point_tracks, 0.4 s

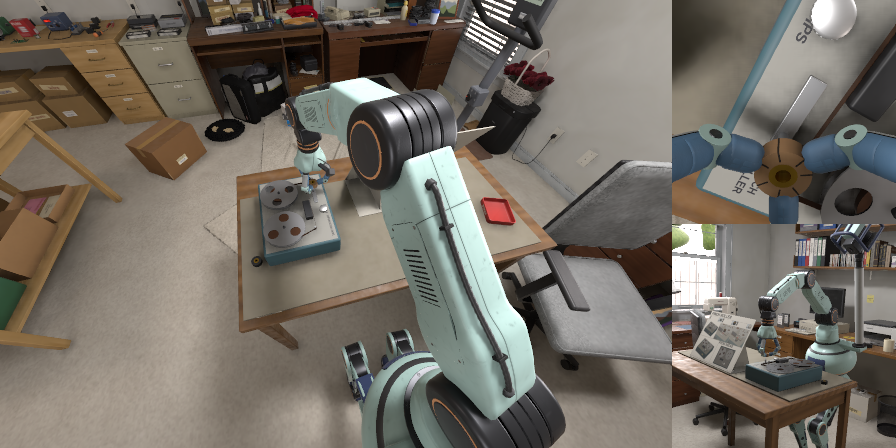R -78 -131 750, -1 56 83, -97 20 -14, 26, tips 0 -22 132, 18 10 132, -18 10 131. Base. Camera 665, 0 -57 -82
0: (308.4, 154.7, 0.650)
1: (318.3, 182.7, 0.753)
2: (304.9, 185.0, 0.746)
3: (0.000, -0.022, 0.132)
4: (0.018, 0.010, 0.132)
5: (-0.018, 0.010, 0.131)
base: (0.000, 0.000, 0.000)

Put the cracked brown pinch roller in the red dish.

0: (313.7, 166.9, 0.599)
1: (321.3, 195.7, 0.700)
2: (311.5, 197.2, 0.696)
3: (0.000, -0.014, 0.127)
4: (0.006, 0.003, 0.124)
5: (-0.007, 0.003, 0.124)
